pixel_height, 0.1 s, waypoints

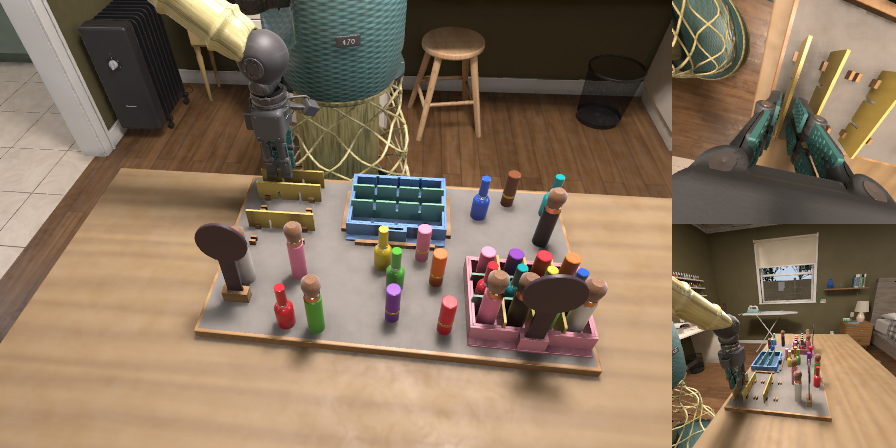R -140 607 745, 0 100 0, -14 0 -99, 18. Camera 679, -3 72 69, 100 5 0

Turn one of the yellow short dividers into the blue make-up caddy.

R281169060500500499501
